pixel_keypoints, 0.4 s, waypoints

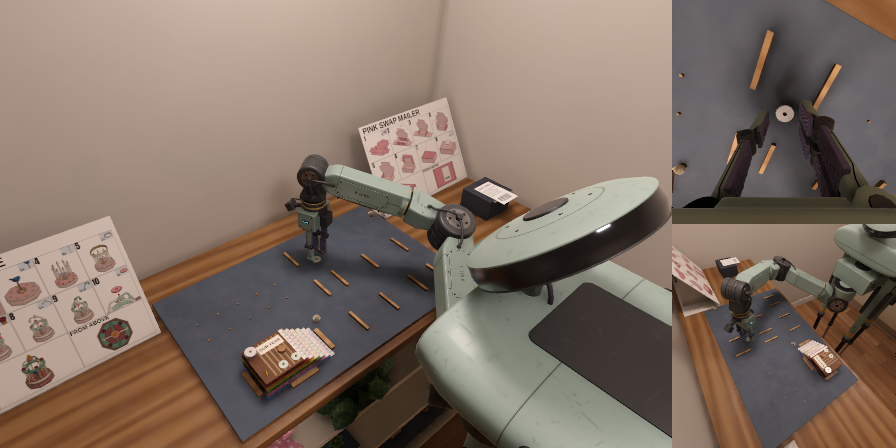R -58 71 1259, -1 81 59, 47 -52 71, 37. Base. Camera 1685, 1 -80 -60

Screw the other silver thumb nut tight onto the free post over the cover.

R478497512474556512484539511 B500500500
